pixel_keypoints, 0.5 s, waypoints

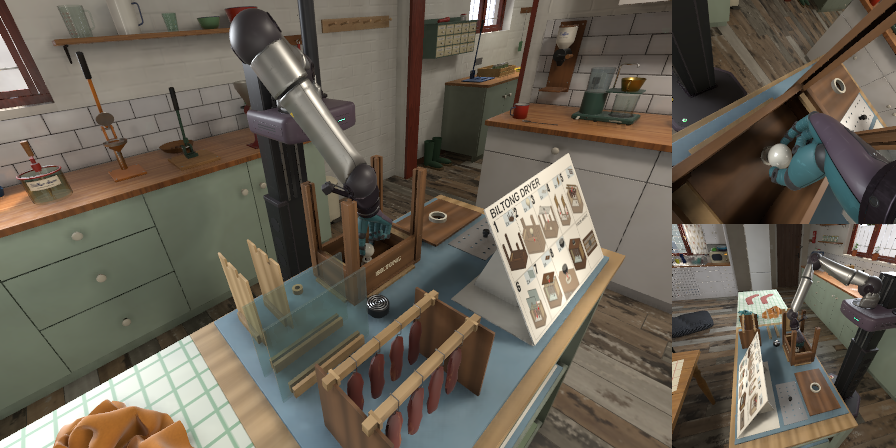R 87 66 897, -6 94 33, 51 -26 82, 23, tips 15 20 125, 16 71 126, 6 43 74, -10 40 66, -21 39 59. Base. Camera 597, -8 -86 -51

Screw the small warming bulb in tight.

R539476485527536513534534485t500512497i501489498m501500498r500501498l500500498 B500500500
